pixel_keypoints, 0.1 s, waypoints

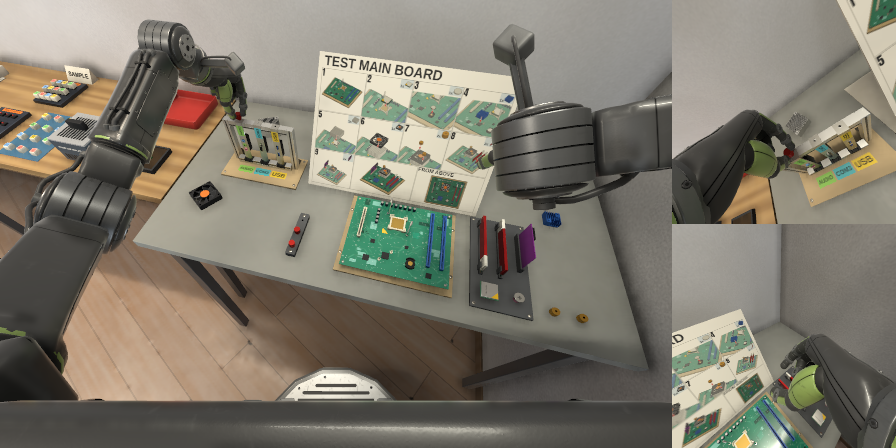R 245 -96 442, -9 -1 100, 97 -23 9, 19, tips 15 23 125, 15 70 125, 6 44 74, -10 40 66, -21 39 60. L -232 -261 694, 0 55 83, -24 81 -54, 0, tips 8 -39 124, 25 -55 125, 7 -45 69, -10 -42 62, -21 -41 56. Base. Head 0 56. Camera 587, 0 -56 -83

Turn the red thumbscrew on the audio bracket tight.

R733369501650406501674398501t500500500i499499500m500500499r500500500l500500499 L383255503399336503402329503t495503500i504496500m500500499l500500499 B500500500 E499499
